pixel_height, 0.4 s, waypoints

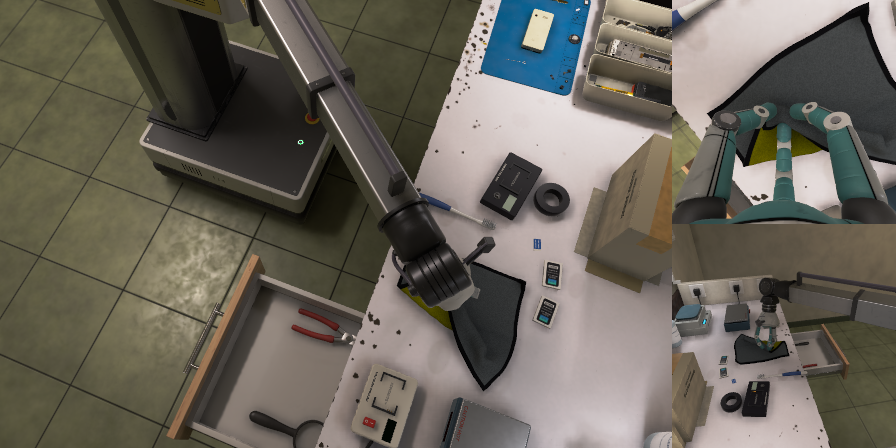R 206 952 270, 26 94 21, 17 17 -97, 18, tips 0 -18 147, 14 8 147, -13 8 147. Camera 1242, 0 93 38, 100 0 0

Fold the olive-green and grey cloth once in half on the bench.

R448284287498500502482t500509499i494496500m508495500
